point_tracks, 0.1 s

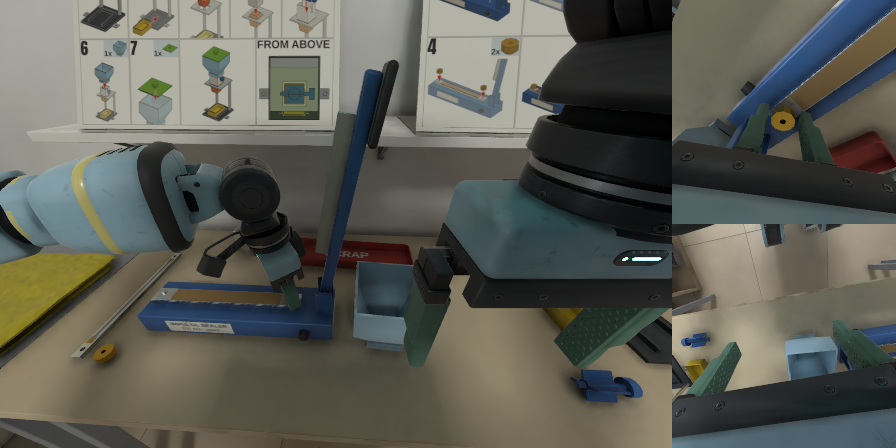R 120 90 166, 0 84 54, -100 0 0, 110. L -84 125 404, 13 83 54, -50 -42 76, 36. Base. Camera 1153, 0 -84 -54
0: (600.4, 198.4, 0.101)
1: (583.8, 343.7, 0.166)
2: (408.5, 343.8, 0.166)
10: (269.1, 240.2, 0.339)
11: (283.5, 282.9, 0.425)
12: (294.0, 303.2, 0.383)
base: (0.000, 0.000, 0.000)

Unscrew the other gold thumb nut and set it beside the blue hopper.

0: (601.1, 197.7, 0.101)
1: (584.1, 343.4, 0.166)
2: (408.8, 343.5, 0.166)
10: (269.5, 239.8, 0.338)
11: (290.0, 280.5, 0.427)
12: (286.7, 305.3, 0.380)
